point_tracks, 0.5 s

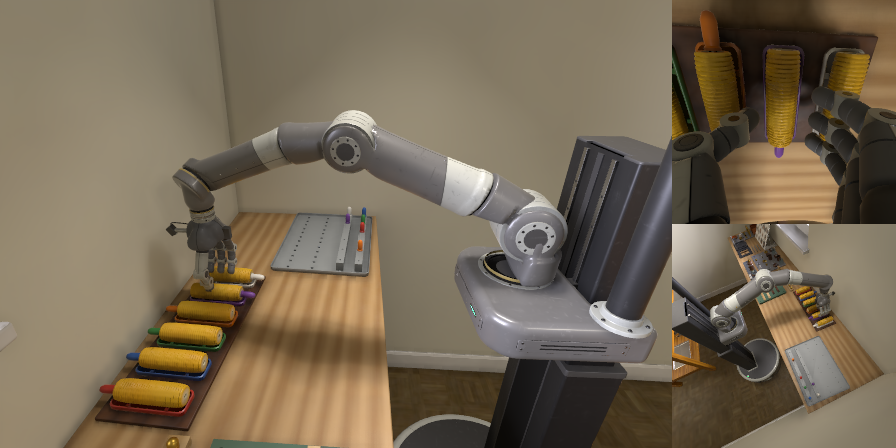R -332 138 1020, 0 88 48, 12 -48 87, 56, tips 0 -40 176, 30 38 179, 0 39 179, -30 38 178. Base. Camera 660, 1 -90 -43
0: (206.4, 235.7, 0.962)
1: (208.0, 282.0, 0.986)
2: (219.2, 265.5, 1.053)
3: (0.000, -0.040, 0.176)
4: (0.030, 0.038, 0.179)
5: (0.000, 0.039, 0.179)
6: (-0.030, 0.038, 0.178)
base: (0.000, 0.000, 0.000)

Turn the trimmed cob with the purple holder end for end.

0: (206.3, 238.9, 0.964)
1: (207.8, 285.1, 0.988)
2: (219.0, 268.2, 1.055)
3: (0.000, -0.041, 0.176)
